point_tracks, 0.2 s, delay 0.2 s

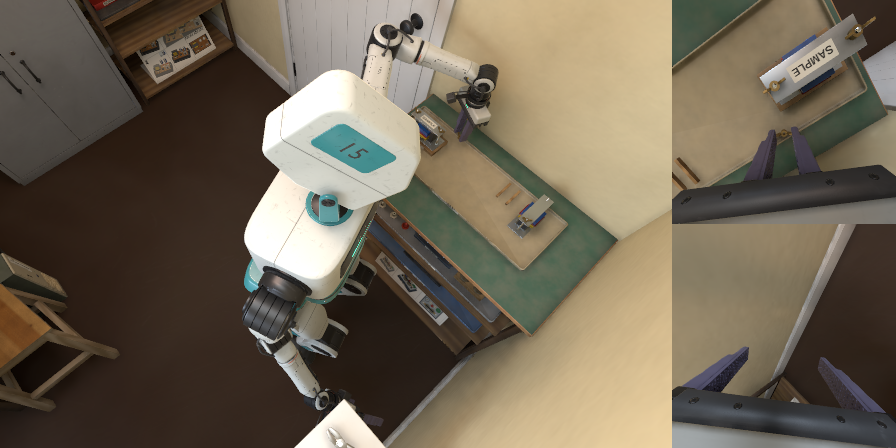R 99 651 1491, 62 45 64, -66 -16 74, 128. L 418 -303 1442, 0 40 92, -30 -87 38, 28. Base. Camera 2038, 0 -41 -91
0: (342.6, 404.9, 1.414)
1: (379.3, 421.5, 1.436)
2: (349.2, 401.1, 1.546)
10: (470.3, 109.6, 1.332)
11: (457.0, 127.0, 1.451)
12: (462.9, 138.4, 1.432)
base: (0.000, 0.000, 0.000)

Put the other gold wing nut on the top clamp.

0: (342.7, 404.9, 1.414)
1: (379.4, 421.5, 1.437)
2: (349.2, 401.1, 1.546)
10: (488.7, 112.7, 1.275)
11: (470.9, 133.1, 1.390)
12: (482.1, 140.0, 1.380)
